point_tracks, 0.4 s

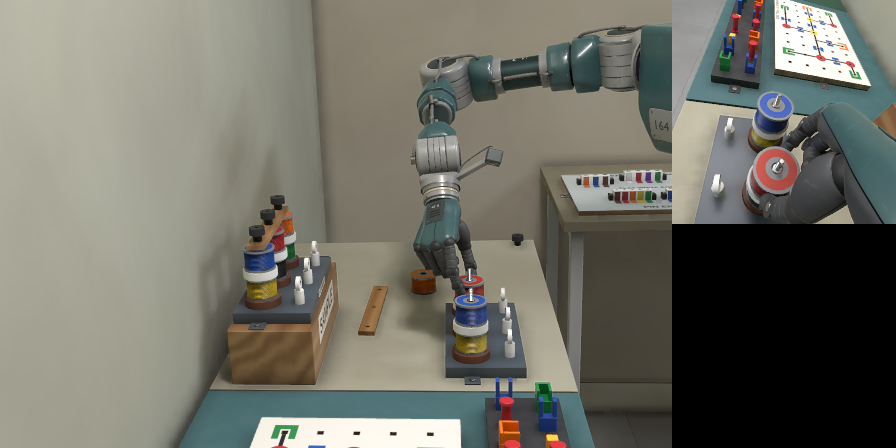R 208 94 1388, 36 92 12, -45 29 -84, 31, tips 15 14 124, 15 75 126, 7 46 63, -10 42 56, -22 42 50. Base. Camera 620, -6 -95 -30
0: (438.7, 212.4, 1.374)
1: (470.0, 276.2, 1.410)
2: (459.6, 287.2, 1.367)
3: (0.015, 0.014, 0.124)
4: (0.015, 0.075, 0.126)
5: (0.007, 0.046, 0.063)
6: (-0.010, 0.042, 0.056)
7: (-0.022, 0.042, 0.050)
base: (0.000, 0.000, 0.000)

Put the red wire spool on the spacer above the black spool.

0: (438.0, 203.9, 1.371)
1: (470.3, 267.1, 1.411)
2: (458.0, 279.8, 1.360)
3: (0.015, 0.007, 0.124)
4: (0.015, 0.084, 0.126)
5: (0.007, 0.045, 0.066)
6: (-0.010, 0.041, 0.058)
7: (-0.022, 0.040, 0.052)
